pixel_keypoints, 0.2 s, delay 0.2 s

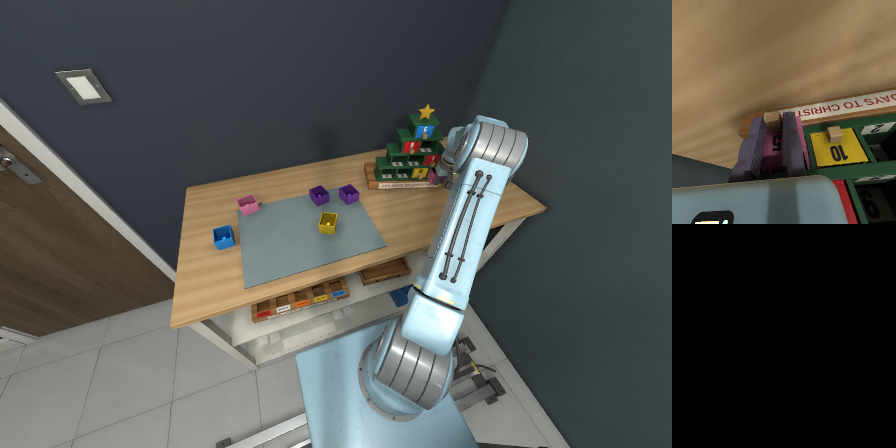R 391 -162 887, -2 51 86, -100 4 -4, 21. Base. Camera 626, 0 -66 -75

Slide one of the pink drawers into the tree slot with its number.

R616412482605436497595436497 B500500500
